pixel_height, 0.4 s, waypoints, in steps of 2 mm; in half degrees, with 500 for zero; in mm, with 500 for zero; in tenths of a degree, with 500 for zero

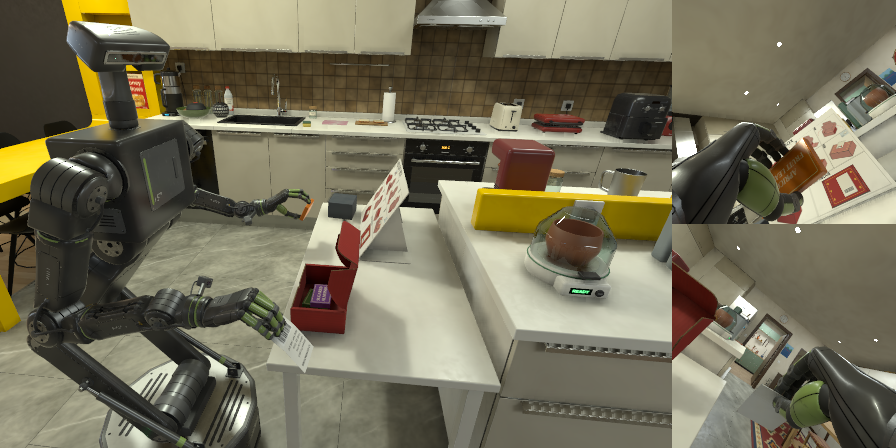R -105 490 555, 81 58 -9, 58 -81 -5, 0, tips 15 39 123, 21 51 125, 4 52 124, -12 53 122, -27 50 109. L -107 511 1200, 91 41 4, -41 91 -3, 50, tips 15 -14 124, 21 -79 125, 4 -79 125, -13 -74 121, -27 -75 110. Base. Camera 1394, 1 43 90, 100 -2 0

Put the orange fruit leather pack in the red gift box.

R277324452t500503499i500497499m500498499r500500500l500500500 L303213443500503519486t501487499i500508499m500505499r500500500l500500500 B500500500
